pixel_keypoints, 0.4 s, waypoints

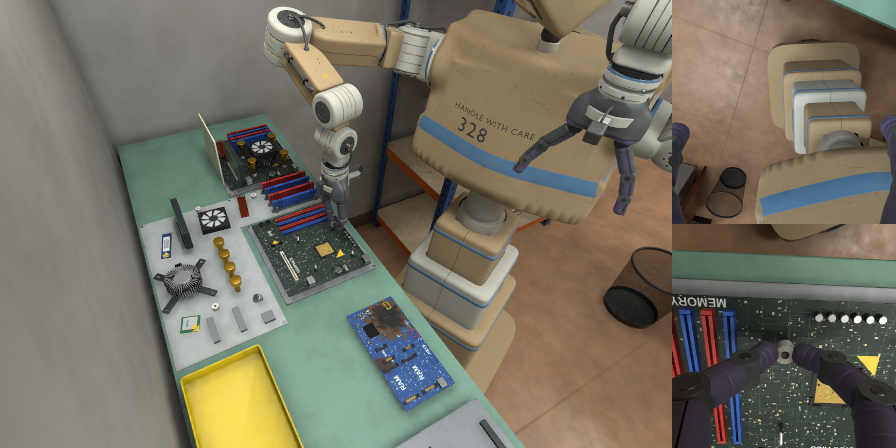R -6 -8 961, -3 70 71, 47 63 -61, 8, tips 0 -12 146, 0 13 146. L 354 -60 593, -3 70 71, -78 -46 43, 126, tips 0 75 146, 0 -74 147. Base. Camera 719, 3 -70 -71

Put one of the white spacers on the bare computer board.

R498447516495498511498506517t500508496i500488495 L772333500683411500782471500 B500500500
